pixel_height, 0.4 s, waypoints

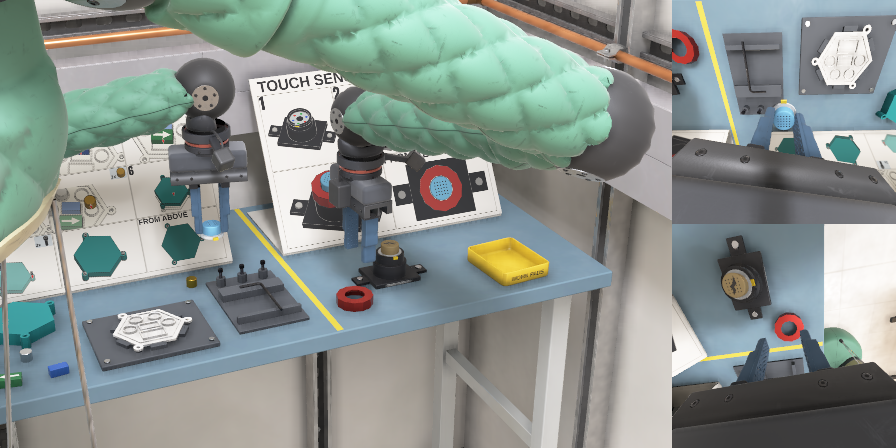R 32 709 1472, 0 100 0, 46 0 -89, 44. L -189 666 1467, 0 100 0, -99 0 -16, 27. Base. Camera 798, 0 41 91, 100 1 0

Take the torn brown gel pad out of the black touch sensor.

R383227092499540499500 L211223132500500500495 B500500500
